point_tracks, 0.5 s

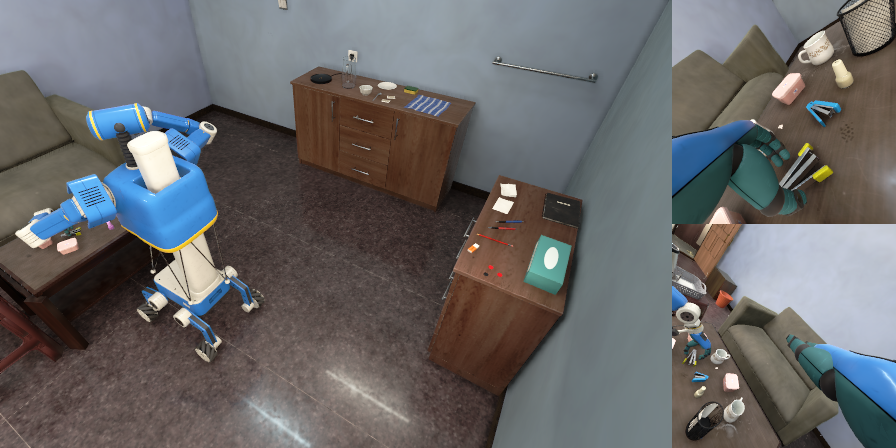R -1117 -430 1904, -30 67 68, -95 -31 -10, 30, tips 55 104 74, 27 144 97, 5 154 102. L -1492 37 2009, -1 74 68, 42 62 -67, 46, tips 15 -16 124, 21 -78 125, 5 -77 125. Base. Camera 1427, 1 -74 -68
0: (122.1, 122.5, 1.823)
1: (129.2, 143.6, 1.907)
2: (119.8, 140.4, 1.901)
3: (0.055, 0.104, 0.074)
4: (0.027, 0.144, 0.097)
5: (0.005, 0.154, 0.102)
10: (57.7, 213.5, 1.928)
11: (68.2, 233.4, 1.987)
12: (69.2, 226.0, 2.031)
13: (0.015, -0.016, 0.124)
14: (0.021, -0.078, 0.125)
15: (0.005, -0.077, 0.125)
base: (0.000, 0.000, 0.000)

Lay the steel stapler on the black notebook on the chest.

0: (122.1, 122.5, 1.823)
1: (129.2, 143.6, 1.907)
2: (119.8, 140.5, 1.901)
4: (0.027, 0.143, 0.097)
10: (59.0, 215.3, 1.937)
11: (69.4, 235.1, 1.996)
12: (70.4, 227.7, 2.041)
13: (0.015, -0.015, 0.125)
14: (0.021, -0.078, 0.126)
